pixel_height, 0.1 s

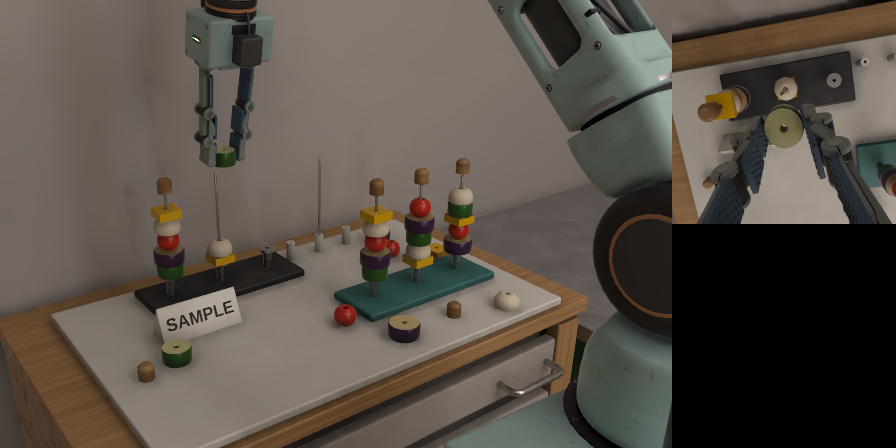R -152 282 980, -12 98 13, 75 0 66, 34. Base. Camera 517, 0 37 93, 100 0 0

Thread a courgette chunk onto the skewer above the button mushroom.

R217139241500483500496 B500500500
